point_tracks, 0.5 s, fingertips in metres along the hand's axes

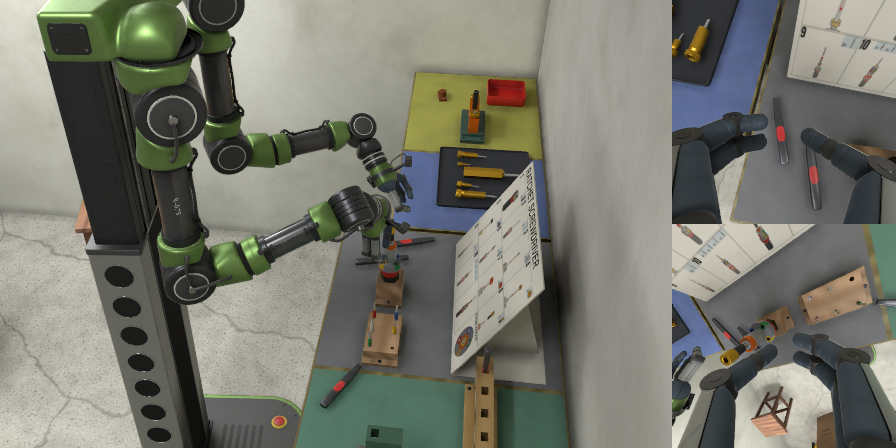R 106 56 1775, 20 62 76, -45 75 -49, 16, tips 0 -16 145, 12 18 146, -12 17 146. L 190 -48 2049, 59 65 48, -4 62 -78, 32, tips 0 25 130, 12 -24 131, -12 -24 131. Base. Camera 2223, -2 -78 -62
0: (373.2, 214.3, 1.684)
1: (385.1, 241.6, 1.784)
2: (378.4, 253.7, 1.766)
3 thumb: (0.000, -0.016, 0.145)
4 index: (0.012, 0.018, 0.146)
5 middle: (-0.012, 0.017, 0.146)
10: (382.0, 173.4, 1.991)
11: (408.1, 210.6, 2.029)
12: (407.5, 198.6, 2.069)
13 thumb: (0.000, 0.025, 0.130)
14 index: (0.012, -0.024, 0.131)
15 middle: (-0.012, -0.024, 0.131)
base: (0.000, 0.000, 0.000)

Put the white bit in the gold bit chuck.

0: (373.2, 255.9, 1.693)
1: (381.9, 284.1, 1.791)
2: (369.4, 293.3, 1.777)
3 thumb: (0.000, -0.018, 0.145)
4 index: (0.012, 0.017, 0.146)
10: (382.1, 173.4, 1.991)
11: (408.2, 210.6, 2.029)
12: (407.5, 198.6, 2.069)
